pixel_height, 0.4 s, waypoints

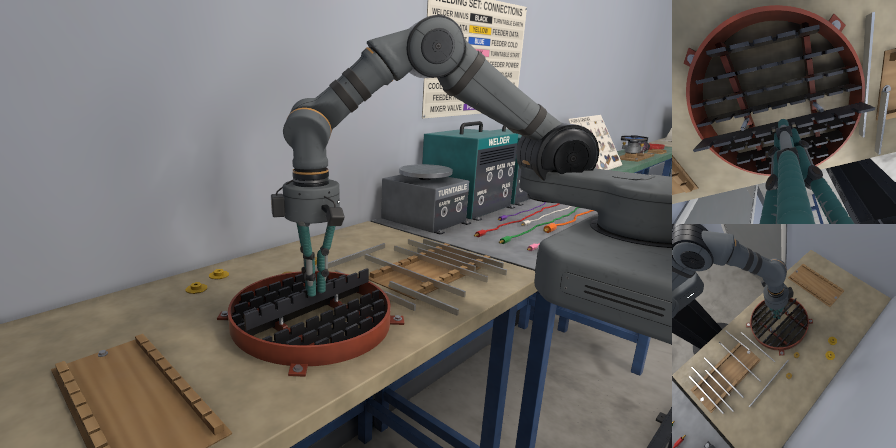R -43 365 777, 1 100 -1, 32 0 95, 11. Base. Camera 440, 0 30 95, 100 1 0

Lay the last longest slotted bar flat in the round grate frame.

R314290066500500500489 B500500500
